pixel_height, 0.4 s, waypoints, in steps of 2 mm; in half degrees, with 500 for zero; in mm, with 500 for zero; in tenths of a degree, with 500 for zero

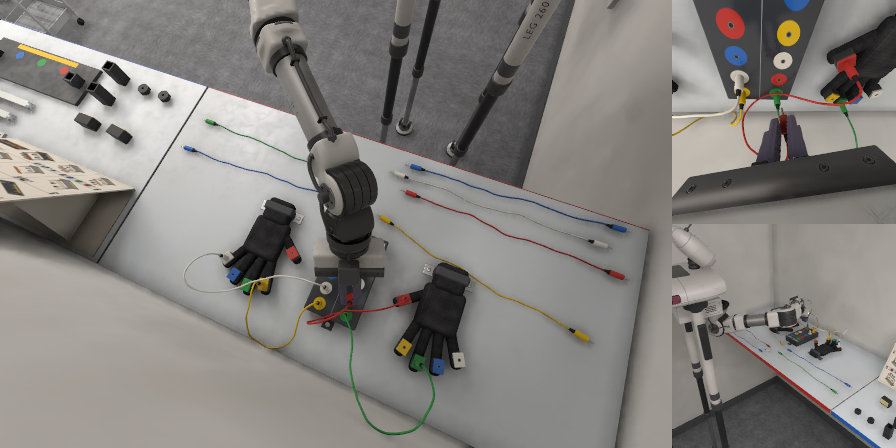R -16 564 33, -2 80 -60, 100 1 -2, 10. Base. Camera 1534, -7 95 29, 100 7 0

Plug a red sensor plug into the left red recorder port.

R350291468491502500490 B500500500
